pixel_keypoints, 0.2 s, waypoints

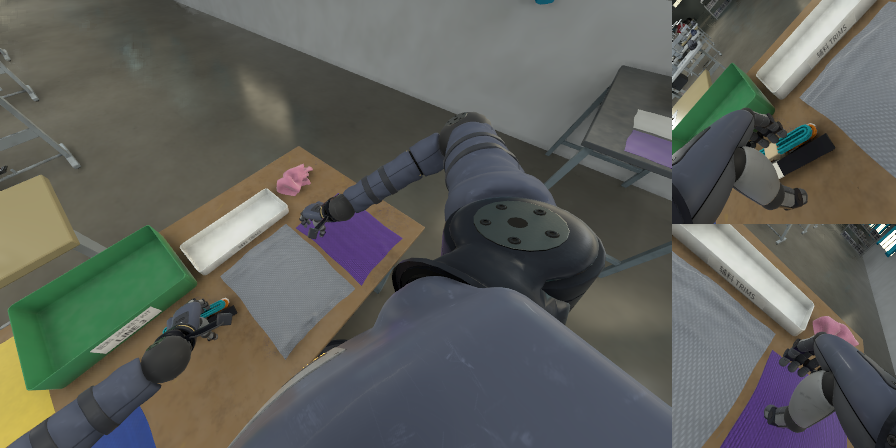R -78 17 788, -2 55 83, -78 -53 33, 54, tips 15 12 124, 21 82 126, 4 82 125, -13 82 122, -27 84 109. L -351 270 618, -1 55 83, 55 70 -46, 72, tips 15 -3 125, 21 -91 126, 4 -91 125, -13 -91 122, -27 -92 108. Base. Head -40 56. Camera 750, 0 -56 -83

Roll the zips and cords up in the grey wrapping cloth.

R469465522481505518464487523t500499500i500500500m500501500r500500500l500500500 L335626510366666504356617512t500506500i500494500m500494500r500494499l500495498 B500500500
